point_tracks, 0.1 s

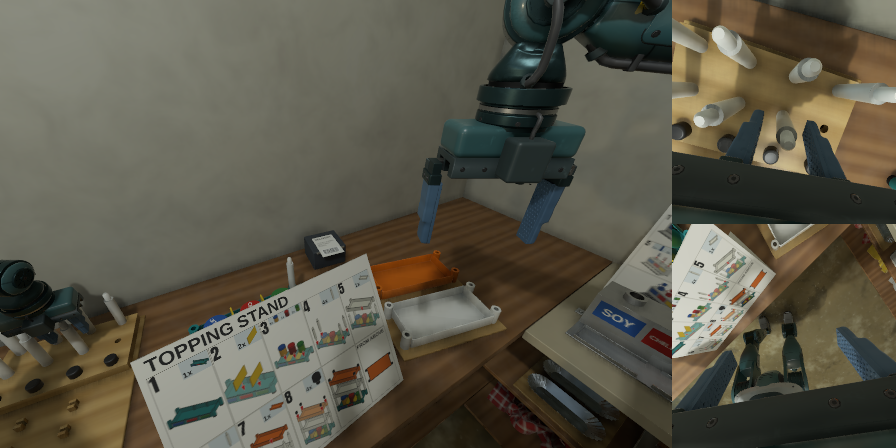R 165 8 311, 0 86 51, 100 0 -1, 110. L -599 242 593, -14 72 68, 86 -25 44, 44. Base. Camera 1431, 0 -86 -51
0: (510.4, 122.2, 0.249)
1: (420.1, 229.7, 0.311)
2: (531.2, 230.2, 0.311)
10: (32.8, 303.6, 0.511)
11: (85.5, 325.1, 0.607)
12: (48.1, 337.4, 0.579)
base: (0.000, 0.000, 0.000)

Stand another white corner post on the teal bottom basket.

0: (510.8, 122.3, 0.249)
1: (420.3, 229.9, 0.311)
2: (531.6, 230.4, 0.310)
10: (37.5, 308.0, 0.520)
11: (88.6, 328.4, 0.616)
12: (52.0, 340.7, 0.588)
